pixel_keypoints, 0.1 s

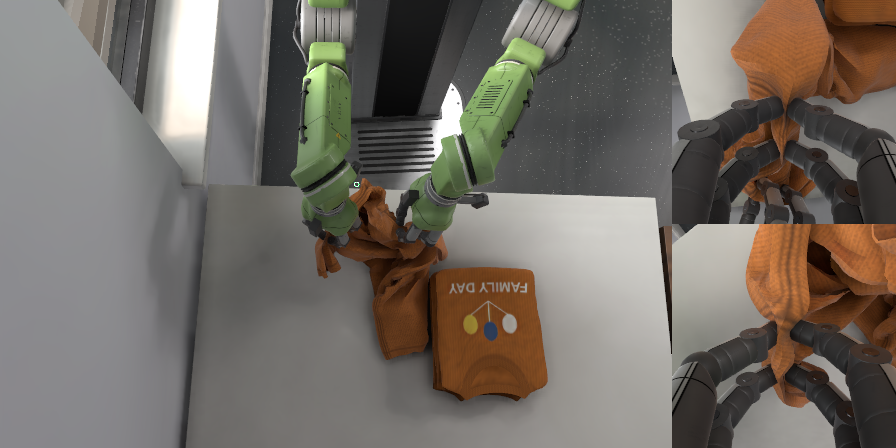R -5 10 1117, 5 32 95, 85 49 -21, 1, tips 18 -7 148, 18 10 148, -18 7 148, -18 -10 148. L 134 7 1086, -21 39 90, 3 92 -40, 0, tips 17 9 146, 18 -7 146, -18 -9 147, -18 6 147. Base. Camera 1203, 0 -25 -97

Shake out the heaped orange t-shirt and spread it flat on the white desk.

R483468479485502480491510481t501527484i500462476m500464476r500537476 L594462484572513485571502484t501477487i500534478m500535477r500465476
